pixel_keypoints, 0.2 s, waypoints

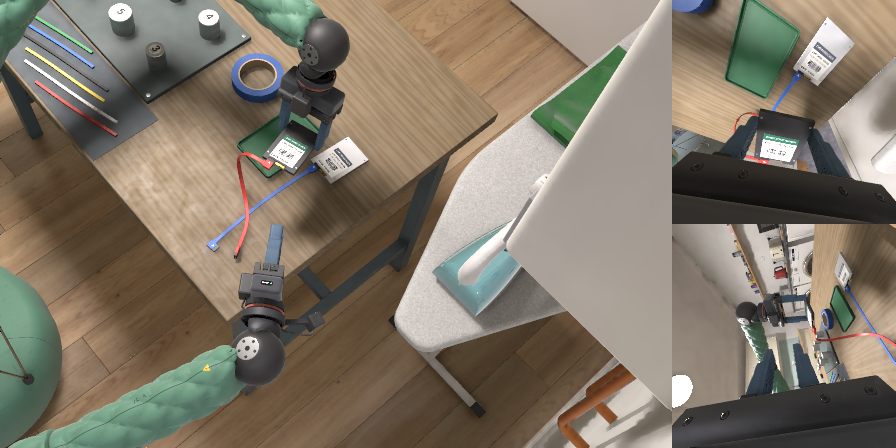R -99 21 1340, 11 -89 45, -8 44 89, 26. L -64 -170 1516, -21 63 75, 84 50 -19, 69. Camera 1438, 8 -44 -89

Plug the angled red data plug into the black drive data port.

R429622499440512499440529499 L474282530478368529445336529
